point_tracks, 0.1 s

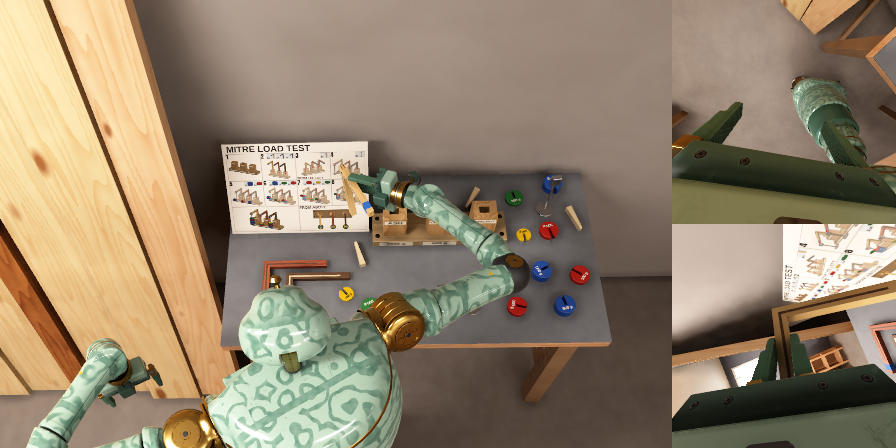R 48 -113 1916, -87 -26 41, 16 63 76, 19. L -493 411 1786, 8 54 84, 91 -39 17, 110. Base. Camera 1961, -5 -48 -87
0: (394.5, 191.5, 1.867)
1: (352.1, 175.2, 1.902)
2: (354.3, 185.3, 1.931)
10: (118.5, 372.4, 1.685)
11: (159.6, 379.1, 1.797)
12: (109.3, 401.8, 1.775)
base: (0.000, 0.000, 0.000)

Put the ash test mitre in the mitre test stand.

0: (414.9, 200.5, 1.863)
1: (375.1, 180.7, 1.905)
2: (375.7, 185.5, 1.921)
